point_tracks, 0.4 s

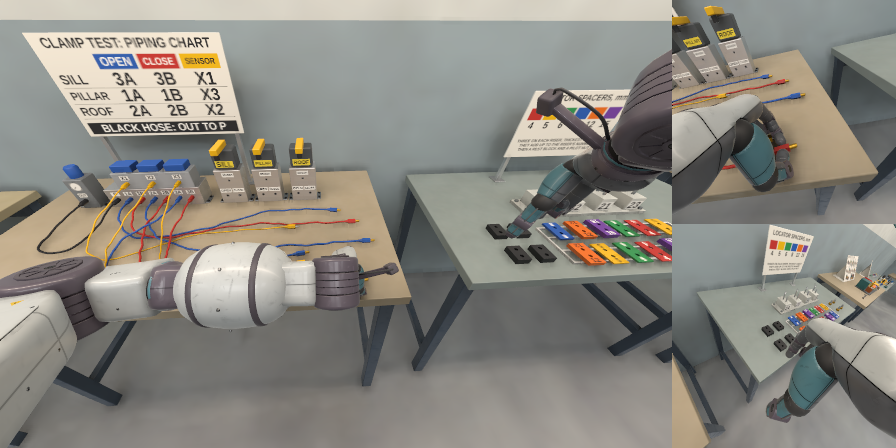R 363 -9 437, -18 66 73, 83 -30 47, 60, tips 22 3 153, 21 113 154, 9 54 92. L 61 157 638, 33 64 69, 26 64 -72, 0, tips 25 -42 133, 28 -70 135, 9 -54 88. Base. Head -4 40. Camera 532, 0 -77 -64
0: (592.9, 163.9, 0.349)
1: (520.2, 225.0, 0.418)
2: (538.9, 212.4, 0.456)
3: (0.022, 0.003, 0.153)
4: (0.021, 0.113, 0.154)
5: (0.009, 0.054, 0.092)
10: (344.1, 256.7, 0.555)
11: (358.5, 283.7, 0.631)
12: (356.1, 277.6, 0.645)
13: (0.025, -0.042, 0.133)
14: (0.028, -0.070, 0.135)
15: (0.009, -0.054, 0.088)
base: (0.000, 0.000, 0.000)
head: (-0.070, 0.699)

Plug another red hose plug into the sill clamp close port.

0: (592.6, 164.1, 0.350)
1: (520.0, 225.1, 0.418)
2: (538.8, 212.5, 0.456)
3: (0.021, 0.003, 0.153)
10: (344.2, 257.0, 0.555)
11: (358.6, 284.0, 0.631)
12: (356.1, 278.0, 0.646)
13: (0.024, -0.049, 0.131)
14: (0.028, -0.064, 0.132)
15: (0.009, -0.055, 0.082)
